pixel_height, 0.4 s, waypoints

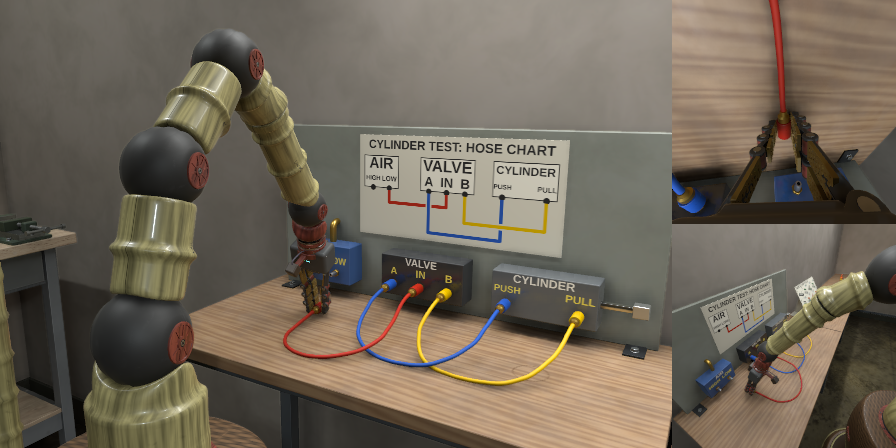R -46 486 1363, 6 92 39, -88 -14 45, 21. Base. Camera 513, 0 21 98, 100 1 0

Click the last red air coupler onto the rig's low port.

R314277087495508491491 B500500500
